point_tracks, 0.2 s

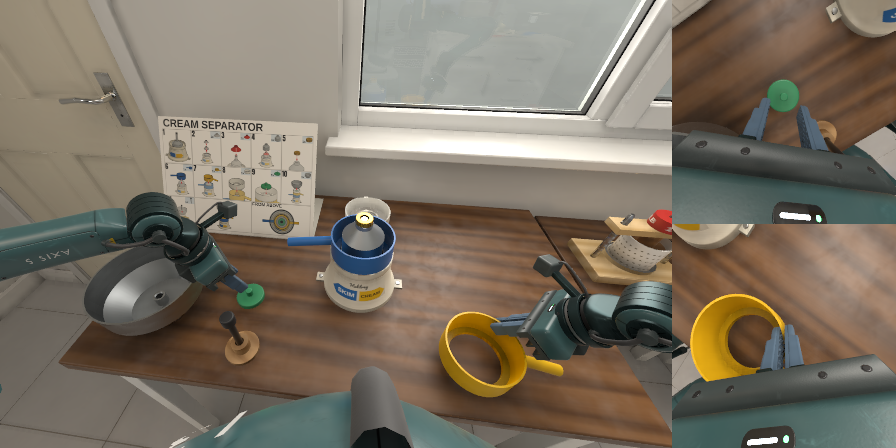R 301 186 493, -32 38 87, 76 -44 48, 5. L -202 110 547, 25 56 79, 62 53 -57, 38. Base. Camera 532, 0 -74 -67
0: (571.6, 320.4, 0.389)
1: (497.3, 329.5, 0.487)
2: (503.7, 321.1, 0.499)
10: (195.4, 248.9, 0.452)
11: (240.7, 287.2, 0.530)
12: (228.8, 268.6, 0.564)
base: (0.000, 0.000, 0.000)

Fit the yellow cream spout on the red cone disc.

0: (573.3, 296.1, 0.371)
1: (496.3, 309.8, 0.470)
2: (501.7, 303.2, 0.479)
10: (195.1, 249.0, 0.452)
11: (240.5, 287.3, 0.530)
12: (228.6, 268.7, 0.563)
